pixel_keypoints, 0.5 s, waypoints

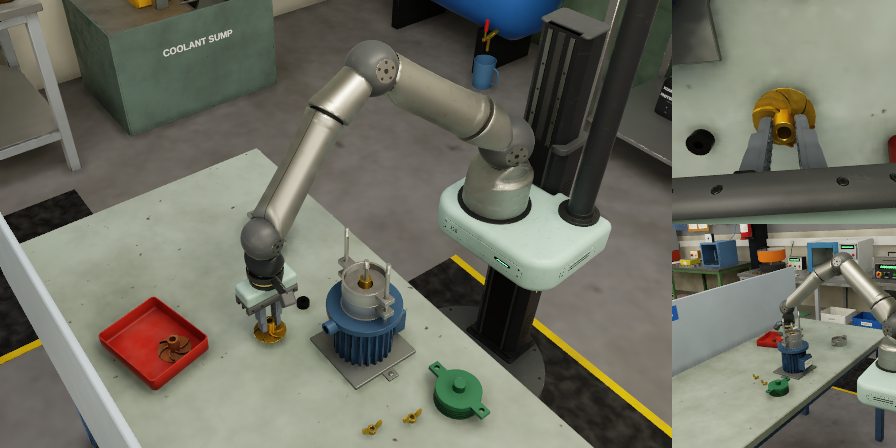R -132 193 1412, -1 75 66, -80 39 -45, 20. Base. Camera 1117, 1 -75 -66

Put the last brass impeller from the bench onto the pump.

R437459392445534396435541402 B500500500
